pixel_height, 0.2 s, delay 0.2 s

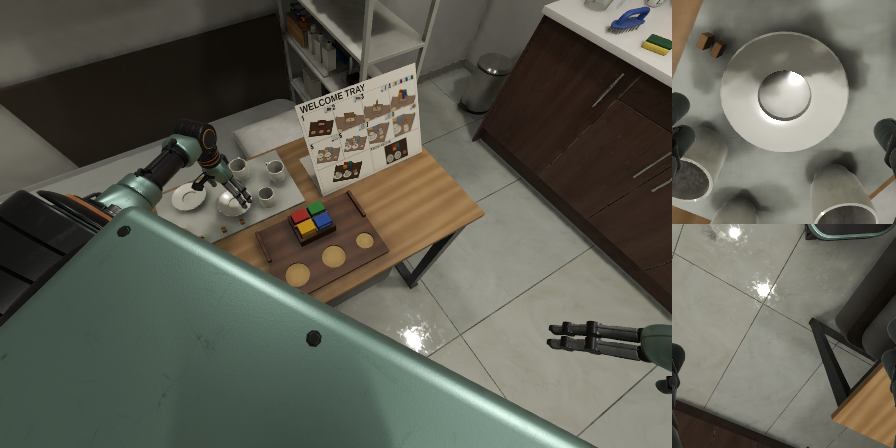R 409 462 19, 0 100 0, -89 0 46, 126, tips 0 -75 146, 12 74 147, -12 74 147. L -332 720 501, 1 100 0, -85 0 53, 119, tips 0 69 146, 12 -68 147, -12 -67 147. Base. Camera 802, 0 88 48, 100 0 0

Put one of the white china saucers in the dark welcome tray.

R611359340500500500500 L234200031500500500500t500499500i500499500m500500500 B500500500
